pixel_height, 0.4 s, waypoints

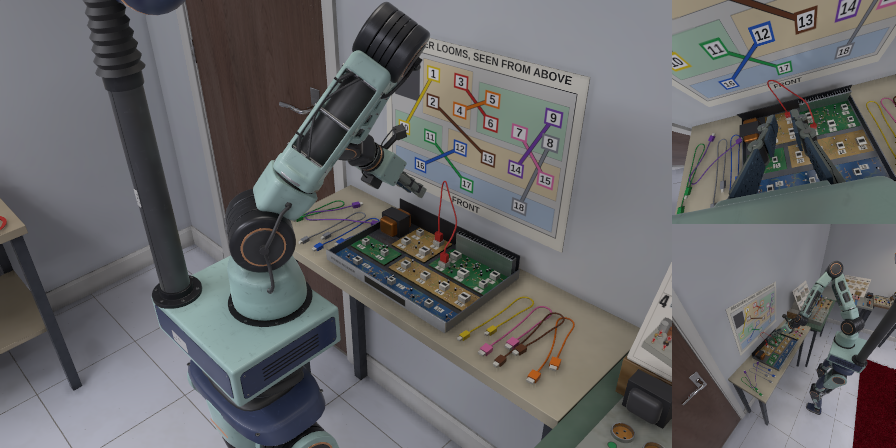R 134 761 1308, 53 70 47, 66 -1 -75, 25. Base. Camera 991, -3 55 84, 100 6 0

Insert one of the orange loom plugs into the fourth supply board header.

R412187230500500500500 B500473500
